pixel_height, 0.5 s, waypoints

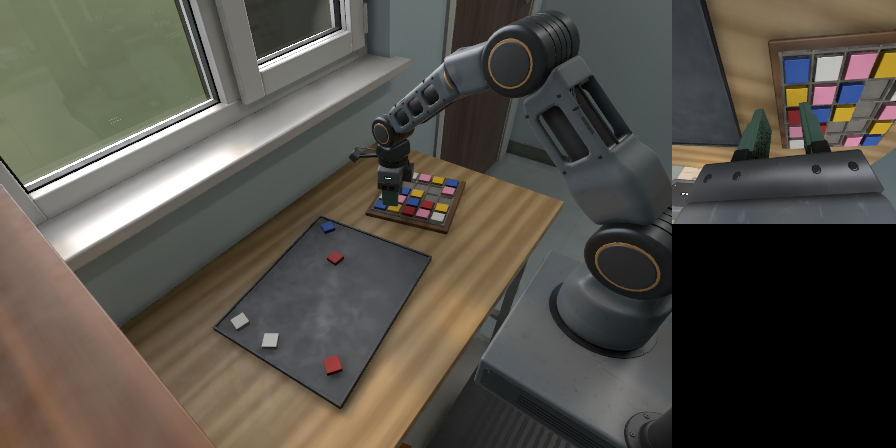R 86 610 767, 0 100 0, 32 0 95, 37. Base. Camera 689, -6 67 74, 100 9 0

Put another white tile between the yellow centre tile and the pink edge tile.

R344241079500487499500 B500500500
